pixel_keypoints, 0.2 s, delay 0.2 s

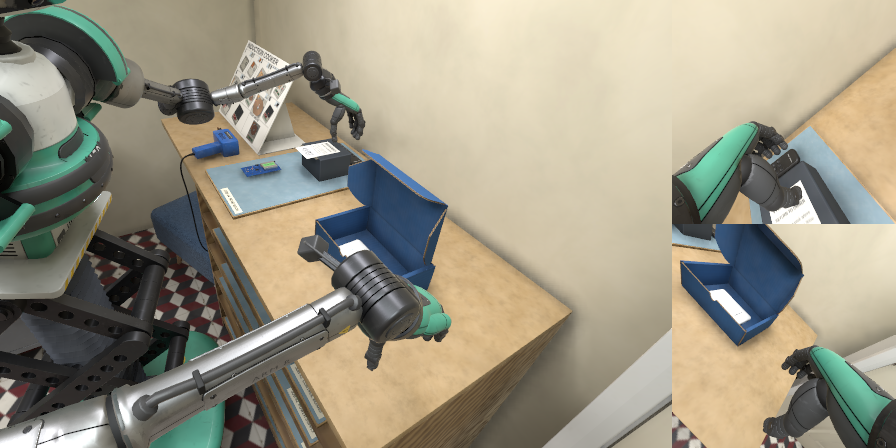R 82 166 500, -8 78 62, 71 -39 59, 75, tips 15 2 124, 21 91 125, 4 92 125, -13 92 121, -27 92 108. L 30 -258 1039, -6 81 59, -90 21 -38, 57, tips 15 -11 124, 21 -83 126, 4 -83 125, -12 -84 122, -27 -86 109. Base. Camera 1366, 7 -79 -61

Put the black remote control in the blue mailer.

R574588500534706497577644503t500500500i500500500m500500500r500500500l500502500 L517307582502368577525361581t500500500m500500500r500500500l500500500 B500500500
